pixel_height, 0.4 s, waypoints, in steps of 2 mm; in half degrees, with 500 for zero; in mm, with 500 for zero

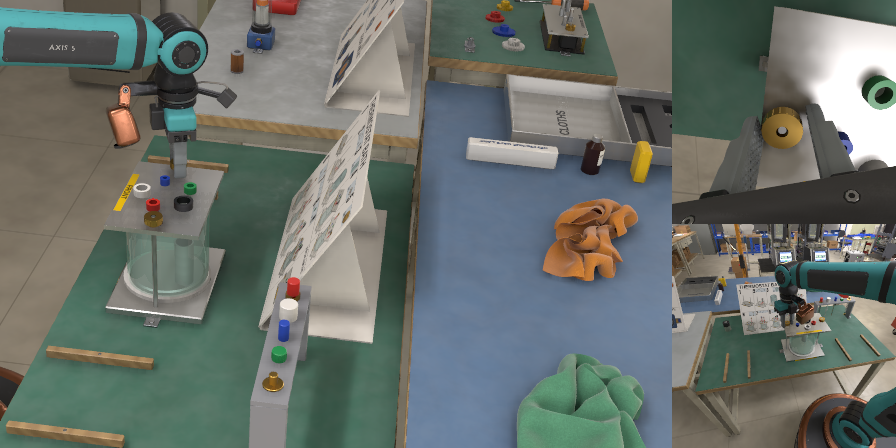R -208 889 1537, 0 100 0, 27 0 -96, 36. Camera 1841, 4 54 84, 100 -7 0

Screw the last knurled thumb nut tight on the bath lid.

R177163476500503500481
